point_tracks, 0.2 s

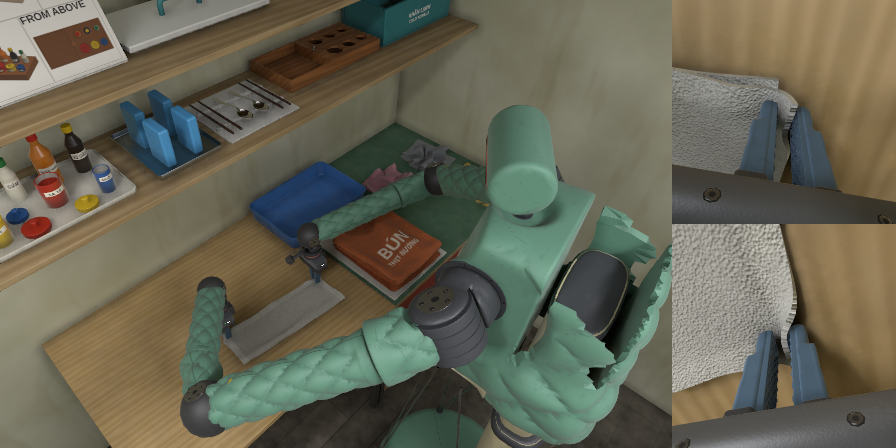R -74 200 1816, 8 77 63, -62 -46 64, 11. L -365 364 1649, 8 77 64, -62 -46 64, 12. Base. Camera 1440, 0 -71 -71
0: (311.3, 253.3, 1.740)
1: (317.3, 279.5, 1.806)
2: (312.3, 275.0, 1.825)
10: (217.4, 308.4, 1.573)
11: (223.5, 329.2, 1.659)
12: (228.1, 334.9, 1.639)
base: (0.000, 0.000, 0.000)

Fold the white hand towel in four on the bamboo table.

0: (312.1, 254.6, 1.738)
1: (317.6, 280.4, 1.806)
2: (313.0, 276.3, 1.824)
10: (218.1, 309.6, 1.572)
11: (224.6, 330.6, 1.657)
12: (228.5, 335.7, 1.639)
